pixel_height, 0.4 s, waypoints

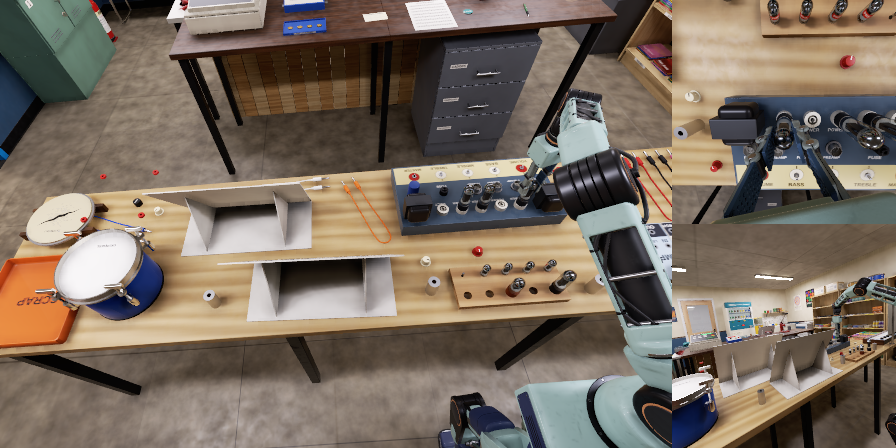R 518 803 668, 1 100 1, -95 1 -30, 29. Base. Camera 945, -5 82 57, 100 6 0

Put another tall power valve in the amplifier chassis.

R529186141500500500492 B500500500
